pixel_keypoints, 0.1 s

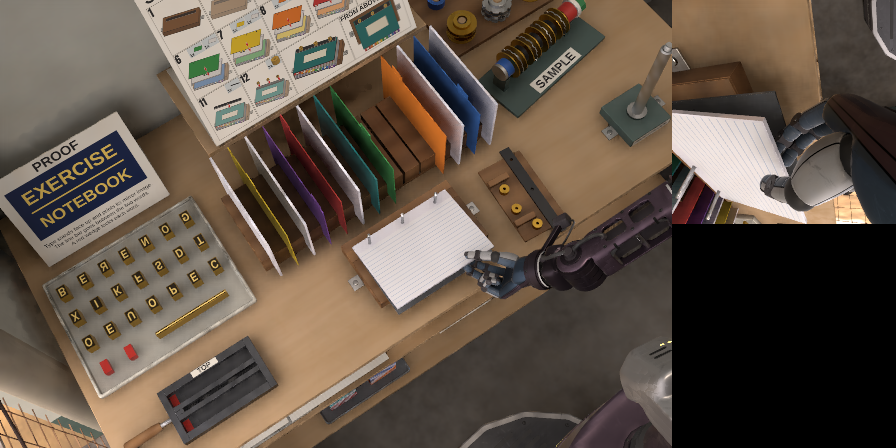R 230 62 1412, -93 -25 27, 9 54 84, 16, tips 13 25 104, 20 54 105, 6 53 105, -9 35 51, -18 33 46. Base. Camera 1413, -9 -38 -92

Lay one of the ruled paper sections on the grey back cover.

R711593494641558496640570493t500501500i500499500m500500499r500499504l500501502 B500500500
